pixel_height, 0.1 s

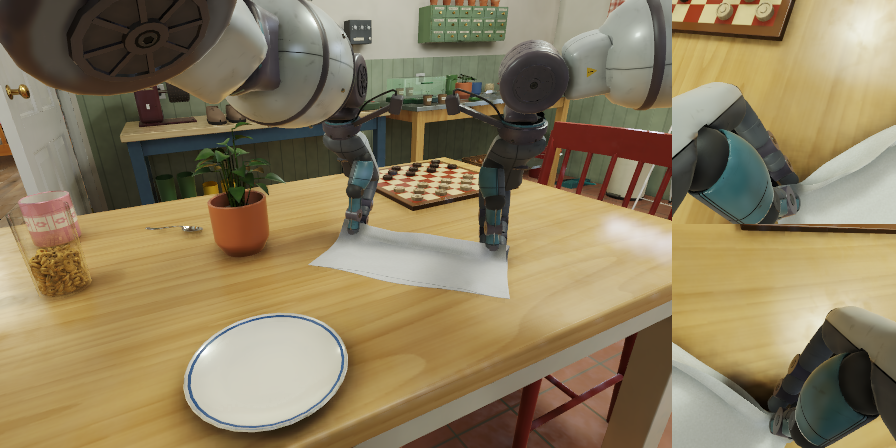R 245 273 573, -15 91 -40, 30 42 86, 0, tips 20 45 154, 29 62 155, 6 60 155. L 27 272 652, -13 91 -39, -30 -42 -86, 0, tips 21 -42 153, 28 -62 155, 6 -59 154. Camera 302, -2 38 92, 100 4 0

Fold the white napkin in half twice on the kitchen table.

R490237029500500500530t501475500i501532502m500530501 L356223031500500500530t501521501i502471502m500468503
